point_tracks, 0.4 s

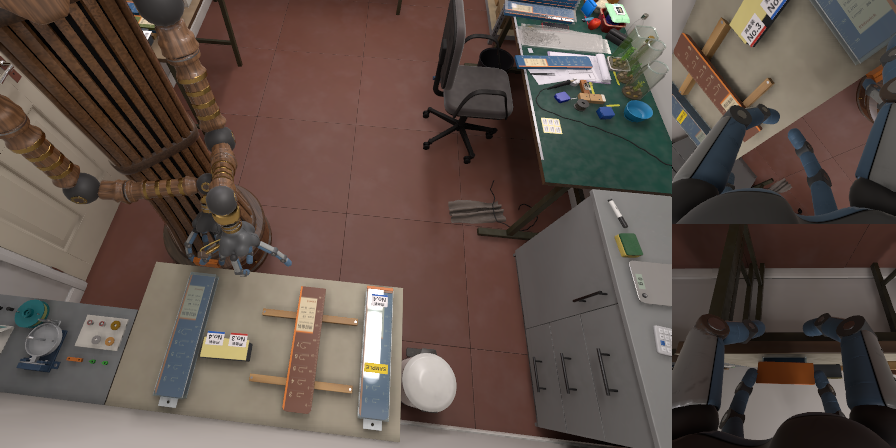R -495 116 1331, -8 93 35, 65 32 -69, 110, tips 0 -50 179, 50 0 179, 4 80 180, -73 -3 180. L -293 137 1103, 6 71 70, -100 1 8, 195, tips 0 147 156, 22 0 179, 0 -139 161, -22 0 179. Base. Camera 1262, 0 -43 -90
0: (209.7, 224.2, 1.288)
1: (205.2, 246.1, 1.376)
2: (217.9, 258.5, 1.286)
3: (0.000, -0.050, 0.179)
4: (0.050, 0.000, 0.179)
5: (0.004, 0.080, 0.180)
6: (-0.073, -0.003, 0.180)
10: (236.9, 239.9, 1.019)
11: (215.2, 264.3, 1.112)
12: (278.5, 264.4, 1.095)
13: (0.000, 0.147, 0.156)
14: (0.022, 0.000, 0.179)
15: (0.000, -0.139, 0.161)
16: (-0.022, 0.000, 0.179)
base: (0.000, 0.000, 0.000)

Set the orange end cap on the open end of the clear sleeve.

0: (209.8, 224.3, 1.288)
1: (205.9, 246.7, 1.371)
2: (217.1, 257.8, 1.291)
5: (0.000, 0.072, 0.180)
6: (-0.067, 0.002, 0.179)
10: (211.9, 262.9, 1.004)
11: (191.5, 280.3, 1.104)
12: (254.1, 287.6, 1.083)
15: (0.000, -0.138, 0.162)
16: (-0.023, 0.000, 0.179)
